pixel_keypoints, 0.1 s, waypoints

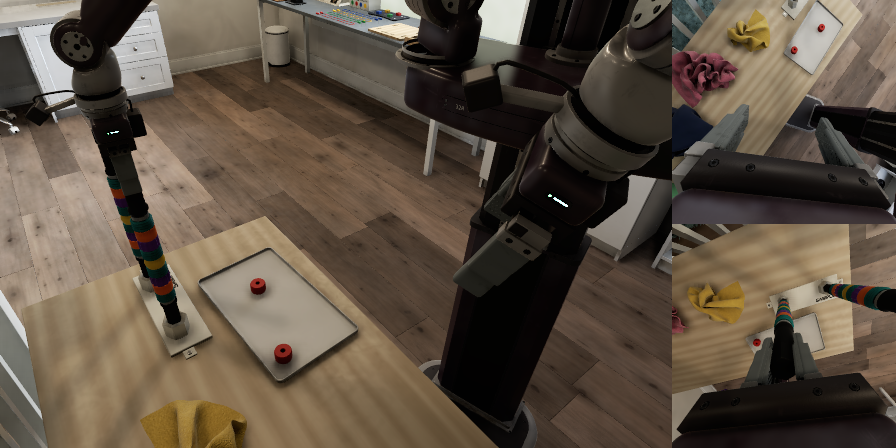R -340 -70 736, 1 80 60, -48 -52 71, 27. L 143 15 417, -29 57 77, 47 -62 63, 94. Base. Camera 763, 0 -80 -60

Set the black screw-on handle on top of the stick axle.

R271334501295441513294433488 L742391501665469501634587501 B500500500
